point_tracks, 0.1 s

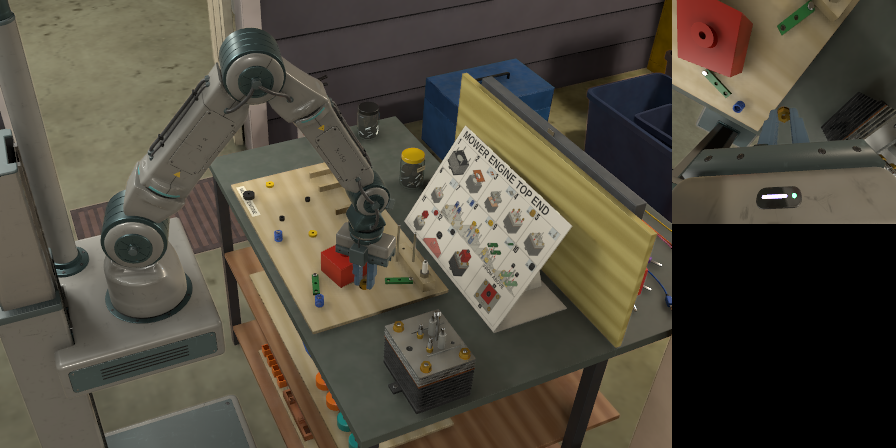R 58 115 1628, 0 78 62, 90 27 -33, 16. Base. Camera 1926, 0 -78 -62
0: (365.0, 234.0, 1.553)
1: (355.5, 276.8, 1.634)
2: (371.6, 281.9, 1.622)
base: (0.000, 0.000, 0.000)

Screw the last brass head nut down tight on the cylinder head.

0: (377.5, 234.8, 1.533)
1: (370.4, 280.6, 1.608)
2: (380.4, 280.9, 1.607)
